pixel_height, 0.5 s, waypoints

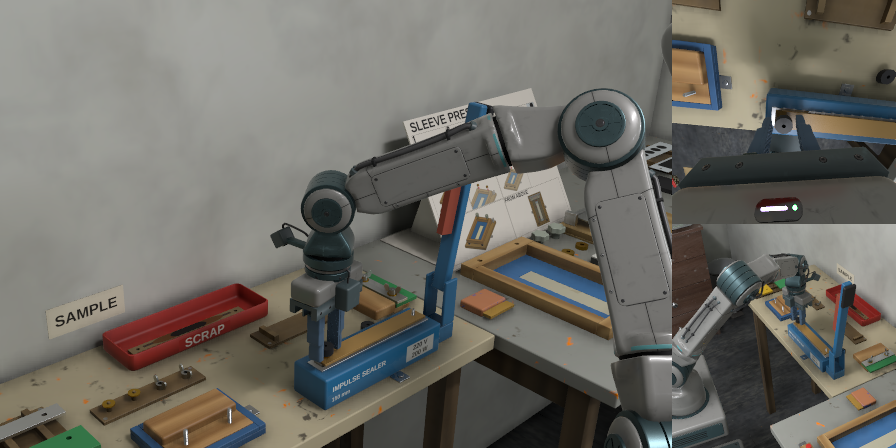R 5 646 1043, 0 100 1, 58 -1 82, 33. Camera 727, 1 40 92, 100 -3 0

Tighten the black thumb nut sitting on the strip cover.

R324345081500553500467
